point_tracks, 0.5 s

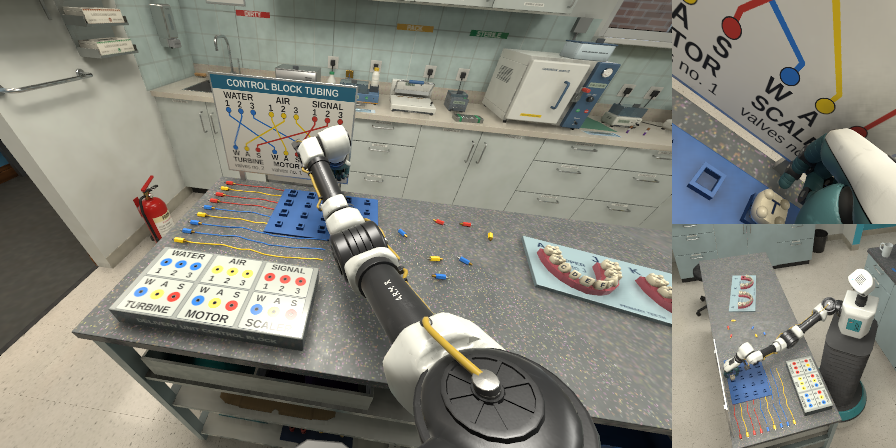R -17 -121 860, -6 77 63, 12 -62 77, 21, tips 15 22 124, 15 73 125, 6 44 75, -10 40 66, -21 39 60. Base. Head -46 35. Camera 1385, 7 -77 -63
0: (331.8, 152.1, 0.784)
1: (328.9, 189.6, 0.844)
2: (330.6, 183.3, 0.876)
3: (0.015, 0.022, 0.124)
4: (0.015, 0.073, 0.125)
5: (0.006, 0.044, 0.075)
6: (-0.010, 0.040, 0.066)
7: (-0.021, 0.039, 0.060)
base: (0.000, 0.000, 0.000)
head: (-0.799, 0.618)

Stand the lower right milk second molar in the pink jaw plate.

0: (331.5, 156.0, 0.792)
1: (328.9, 192.1, 0.855)
2: (330.2, 187.1, 0.880)
3: (0.015, 0.029, 0.124)
4: (0.015, 0.067, 0.125)
7: (-0.022, 0.039, 0.060)
base: (0.000, 0.000, 0.001)
